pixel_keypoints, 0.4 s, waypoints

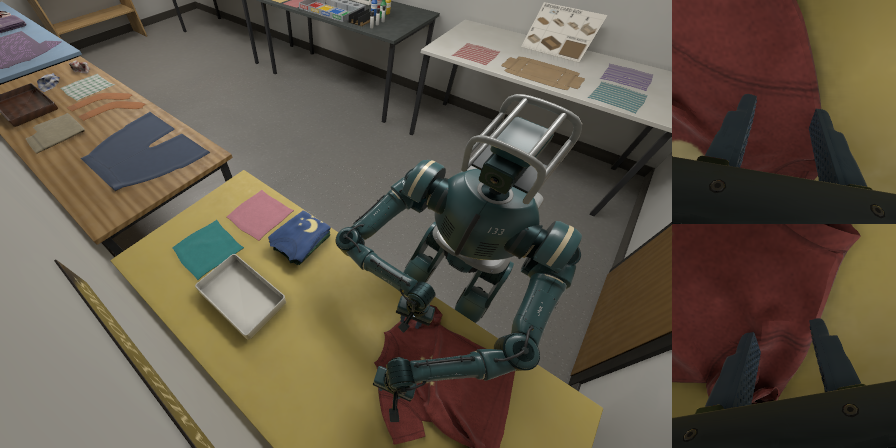R 256 337 1102, 2 62 79, -91 -31 27, 42. L 165 507 972, 2 62 79, -92 -30 25, 45. Base. Camera 1125, -2 -62 -78

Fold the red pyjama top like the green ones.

R576629523 L557736528 B500500500
